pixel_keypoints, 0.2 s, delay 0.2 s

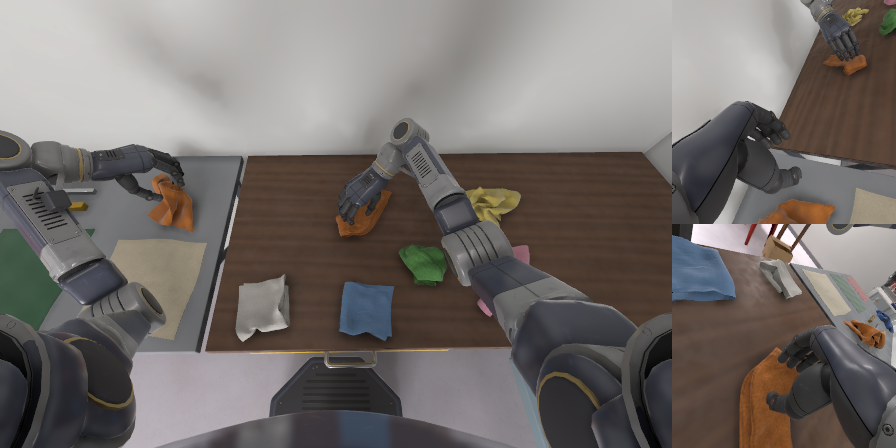R 64 -21 743, -8 58 81, -84 40 -37, 42, tips 15 18 124, 21 75 126, 4 76 125, -13 76 122, -27 78 110. L -371 -79 605, 19 39 90, -75 65 -12, 40, tips 15 -19 125, 21 -74 126, 4 -75 125, -12 -75 122, -28 -77 109. Base. Head 0 57. Camera 1470, 0 -54 -84

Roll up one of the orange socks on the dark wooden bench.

R529449526531485525512500521t500500500i500500500m500500500r500500500l500500500 L283395500322457501342434500t500500500i500500500m500500500r500499500l500499500
